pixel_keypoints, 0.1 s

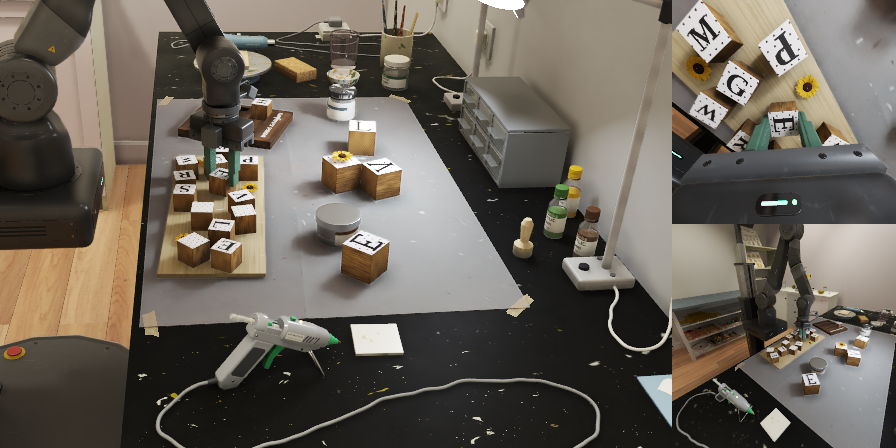R -215 -90 1589, -5 87 50, 91 25 -34, 37. Base. Camera 764, 5 -87 -49

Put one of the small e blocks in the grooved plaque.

R385322492375407492397415494 B500500500
